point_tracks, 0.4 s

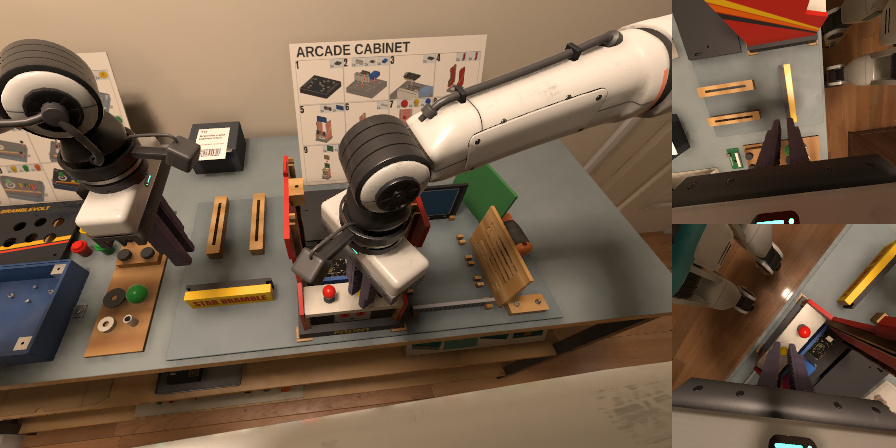R 38 103 455, 0 59 81, -59 -65 47, 14. L -233 43 458, 0 59 81, 10 80 -59, 12. Base. Head -8 54. Camera 549, 0 -59 -81
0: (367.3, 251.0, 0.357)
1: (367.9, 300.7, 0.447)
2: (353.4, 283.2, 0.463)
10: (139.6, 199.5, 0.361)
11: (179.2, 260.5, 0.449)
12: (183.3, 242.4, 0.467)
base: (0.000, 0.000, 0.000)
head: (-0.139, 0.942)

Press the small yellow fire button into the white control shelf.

0: (367.0, 255.3, 0.366)
1: (364.6, 299.4, 0.458)
2: (356.4, 289.4, 0.468)
10: (139.7, 199.6, 0.361)
11: (179.3, 260.5, 0.449)
12: (183.4, 242.4, 0.468)
